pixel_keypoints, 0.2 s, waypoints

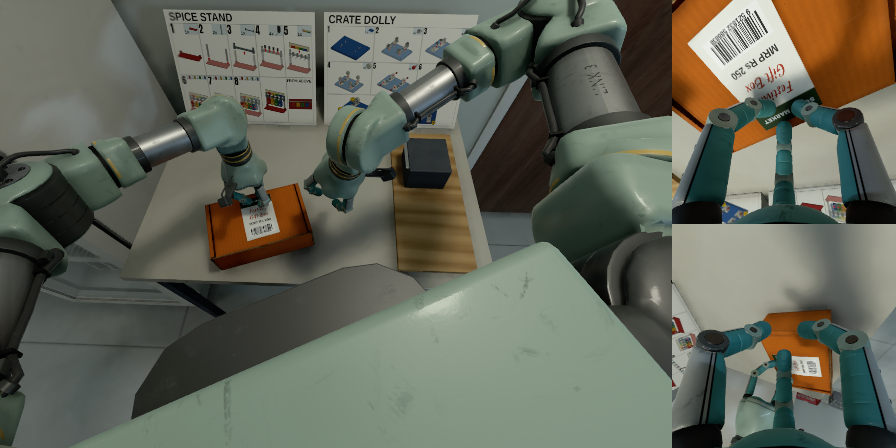R -12 -70 633, -19 20 96, -47 84 -27, 32, tips 0 -24 147, 21 13 146, -20 12 147. L -195 -62 711, 0 49 87, -96 25 -14, 19, tips 0 18 146, 16 -9 147, -15 -8 146. Base. Head -23 60. Camera 675, 0 -49 -87

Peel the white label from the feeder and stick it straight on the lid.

R510410510504427510492459506t500500500i501500500m500500500 L406417513409468510430460512t500504502i501499501m489496504 B500500500 E501500
